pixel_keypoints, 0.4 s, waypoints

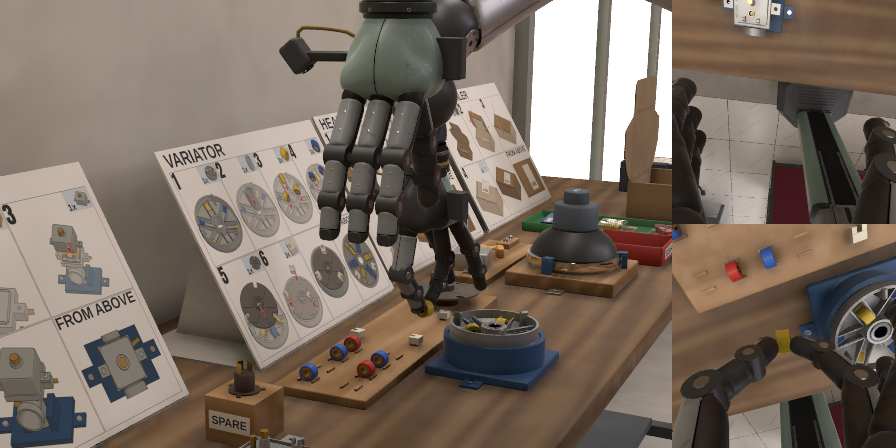R 104 84 1234, 3 97 25, 65 -21 73, 8, tips 0 -13 145, 23 84 142, 0 12 146, -23 84 142. L 47 -15 835, 0 98 21, 42 -19 89, 126, tips 0 76 145, 23 -74 147, 0 -74 147, -23 -74 147. Base. Camera 1309, 0 -98 -21

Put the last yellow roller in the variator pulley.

R649454529644602532656596524t500505498i500499501m500492497r500499501 L560242500590448500521495500 B500500500
